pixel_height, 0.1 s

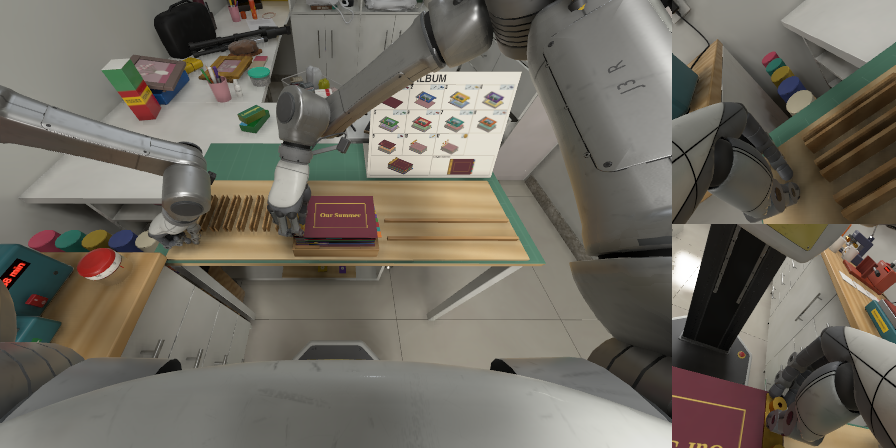R -85 425 294, 0 100 0, -34 0 -94, 12, tips 16 37 135, 26 65 136, 7 65 135, -11 44 71. L -385 514 305, 0 100 0, 100 0 0, 0, tips 17 -41 133, 18 -62 134, 7 -47 79, -11 -44 69. Base. Head 0 55. Camera 538, 0 82 57, 100 0 0

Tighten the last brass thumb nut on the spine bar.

R298224113500527500497t500501499i500499499m500496500r500499501 L191241019500500500503t500504501i499496501m500500500r500500500 B500500500 E500500
